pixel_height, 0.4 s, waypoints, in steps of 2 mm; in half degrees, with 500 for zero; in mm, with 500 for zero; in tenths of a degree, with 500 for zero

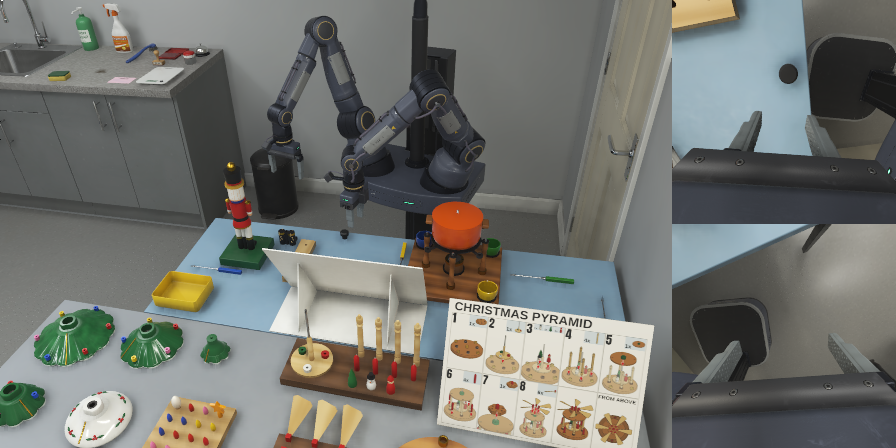R -239 1011 1781, 0 100 0, -86 0 50, 110. L 0 1055 1525, 0 100 0, 49 0 87, 55. Base. Camera 1902, -4 58 82, 100 6 0

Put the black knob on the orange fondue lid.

R286171445500500500500 L342218414499473501500 B500500500
